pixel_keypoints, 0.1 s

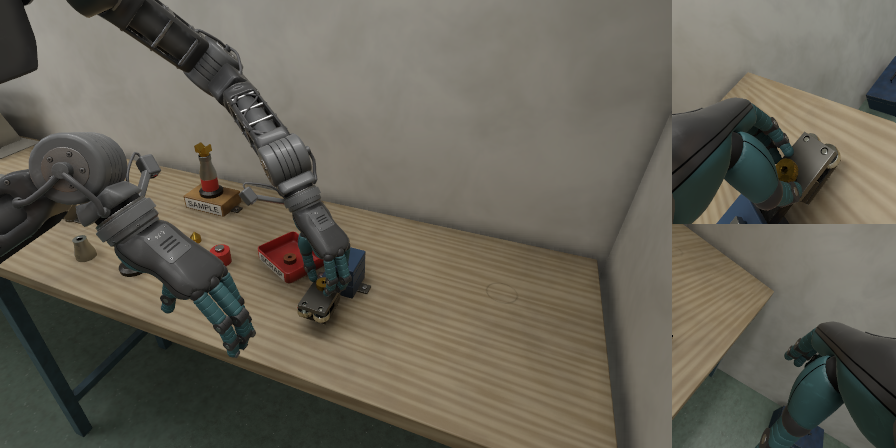R -161 117 540, 1 83 56, 92 22 -34, 96, tips 15 -12 123, 21 106 124, 4 106 125, -13 107 122. L -25 102 776, 0 83 55, -69 -40 60, 31, tips 16 -24 124, 24 -69 125, 6 -70 125, -10 -40 62. Base. Camera 597, -1 -83 -56

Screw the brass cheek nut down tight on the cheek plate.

R350522500 L485501499472580490501590509t500500500i500500500m501500501r500500502 B500500500
